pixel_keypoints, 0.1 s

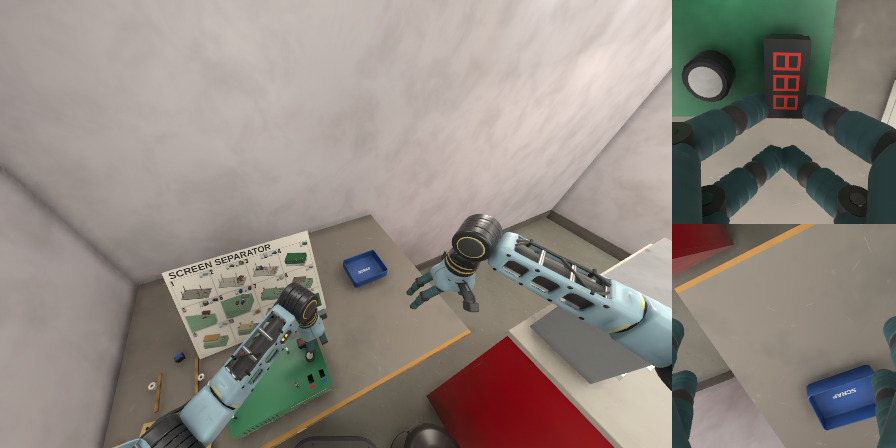R 257 185 560, 0 73 68, -100 0 0, 112, tips 19 -66 131, 19 66 131, -19 66 131, -19 -66 131. L -60 327 659, 11 70 71, -39 -63 67, 16, tips 18 17 130, 19 -16 130, -19 -6 131, -19 4 131. Base. Head 0 43. Camera 785, 0 -73 -68

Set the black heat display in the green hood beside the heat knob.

R619566500627608500575609500t500500500i500500500m500500500r500500500 L471641503478660496480670511t500486495i500525487m500523486r500476485 B500500500
